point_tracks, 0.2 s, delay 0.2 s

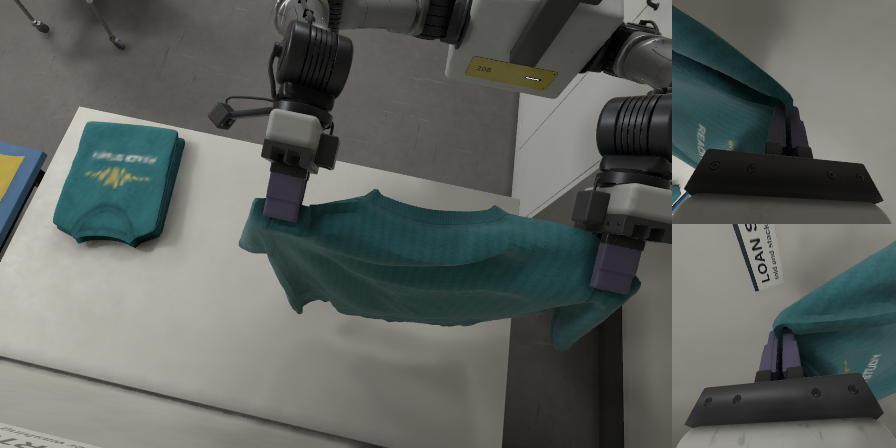R -62 -17 487, -21 98 4, 5 -3 100, 3. L 307 63 473, -21 98 4, -5 3 -100, 3. Base. Camera 1138, 3 -34 -94
0: (303.2, 106.1, 0.482)
1: (279.9, 208.0, 0.476)
2: (283.5, 208.1, 0.499)
10: (631.9, 174.2, 0.468)
11: (612.7, 280.2, 0.462)
12: (600.5, 276.9, 0.485)
base: (0.000, 0.000, 0.000)

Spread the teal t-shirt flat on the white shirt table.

0: (302.5, 107.2, 0.479)
1: (279.2, 209.8, 0.473)
2: (282.3, 209.9, 0.493)
10: (633.9, 175.9, 0.465)
11: (614.0, 282.6, 0.459)
12: (603.2, 279.6, 0.479)
base: (0.081, 0.000, 0.000)
